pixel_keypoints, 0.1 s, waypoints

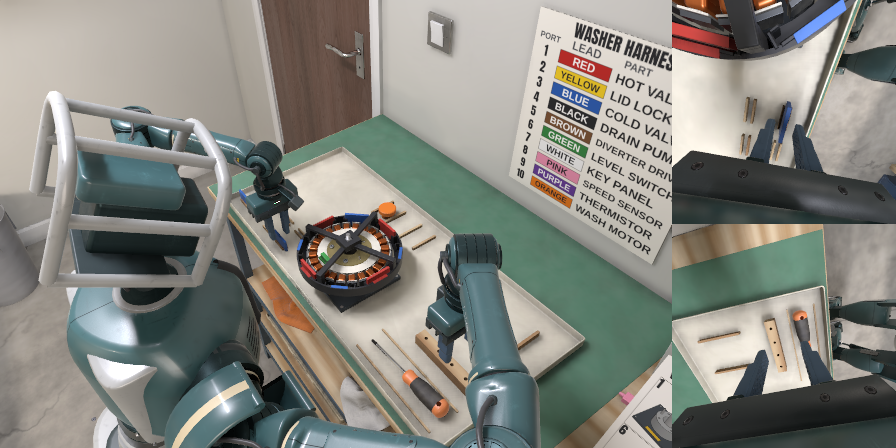R 198 197 837, 7 73 68, -83 42 -37, 46. L -136 17 1231, 7 74 67, -83 42 -37, 26. Base. Camera 878, -7 -74 -67

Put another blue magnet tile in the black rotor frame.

R628610499635664500605695500 L436457506435520506452508506 B500500500
